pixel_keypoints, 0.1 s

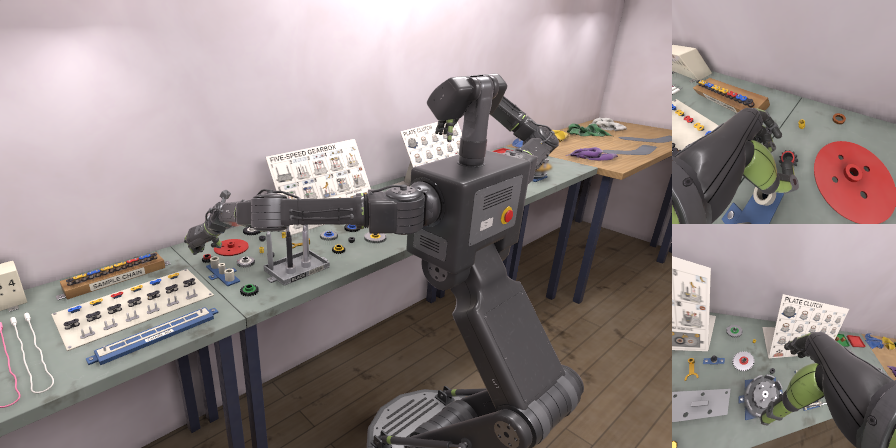R 406 -334 1782, -17 90 39, -14 -42 90, 96, tips 15 -12 123, 21 106 124, 4 106 125, -13 107 122, -28 104 102. L -427 77 1555, 2 60 80, 100 1 -4, 23, tips 16 -20 106, 16 -74 107, 6 -43 74, -10 -40 66, -22 -39 60. Base. Camera 769, -1 -91 -42

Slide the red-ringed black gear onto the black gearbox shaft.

R615319500612372500601361500 L361501500378534500362533500t500500500i500500500m500500500r500500500l501500499 B500500500
